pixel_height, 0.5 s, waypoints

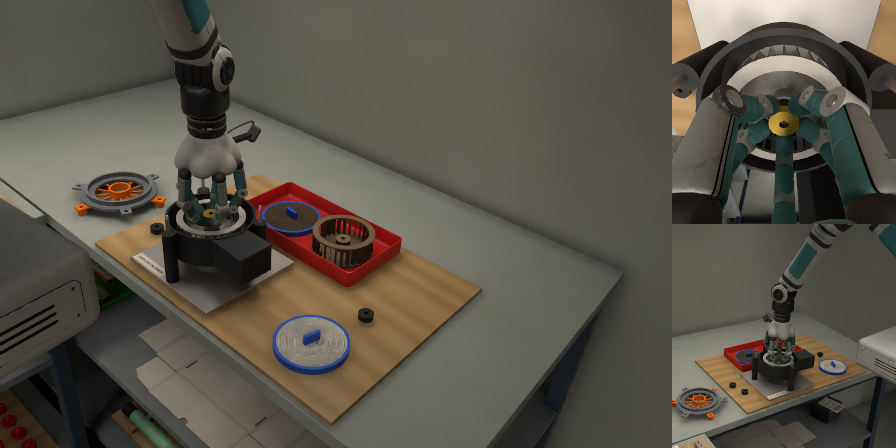R -172 537 858, 0 100 0, -8 0 -100, 24, tips 0 -20 146, 19 -7 146, 12 16 146, -12 17 146, -19 -6 146. Base. Camera 652, 4 53 84, 100 -7 0

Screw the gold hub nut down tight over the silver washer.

R210213115499400500508t500496500i504499499m502503500r498502500l496499500 B500500500
